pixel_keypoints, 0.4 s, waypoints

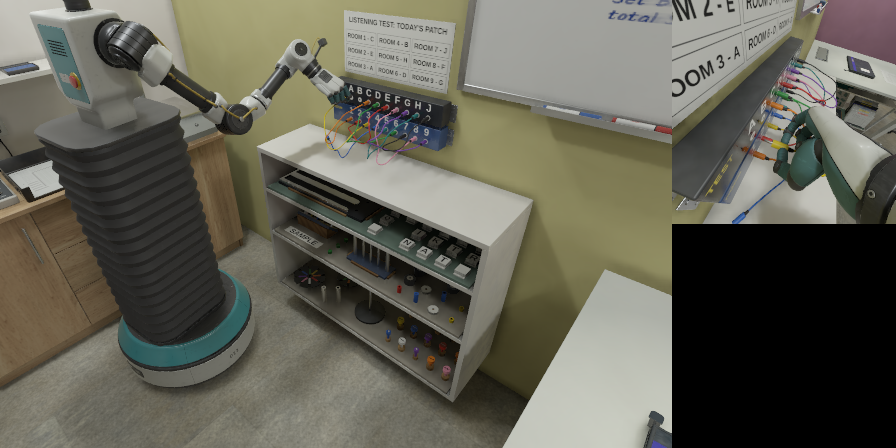R 20 -428 1470, 31 55 78, 74 37 -56, 1, tips 19 35 106, 20 56 109, 7 45 62, -10 43 55, -22 42 51. Base. Camera 1549, -3 -81 -58

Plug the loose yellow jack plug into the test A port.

R497276506506318502507319506t501509495i501491495m500499500r500500500l501499500 B500500500
